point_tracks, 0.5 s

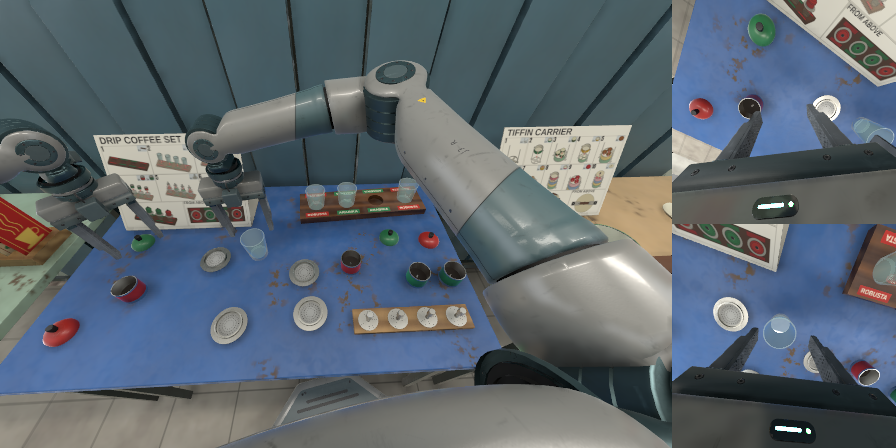R -233 11 617, 1 66 75, 98 -17 14, 92. L -491 45 553, 0 66 75, 73 -52 45, 82. Base. Head -13 49. Camera 595, 0 -66 -75
0: (235.5, 193.9, 0.526)
1: (229.3, 230.4, 0.609)
2: (271.1, 223.4, 0.624)
10: (97.1, 206.8, 0.463)
11: (158.5, 230.3, 0.576)
12: (112.0, 253.2, 0.530)
base: (0.000, 0.000, 0.000)
head: (-0.227, 0.851)

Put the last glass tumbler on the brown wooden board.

0: (232.2, 196.7, 0.527)
1: (226.1, 232.6, 0.610)
2: (268.0, 225.7, 0.626)
10: (98.0, 206.9, 0.464)
11: (158.9, 230.5, 0.577)
12: (112.5, 253.2, 0.531)
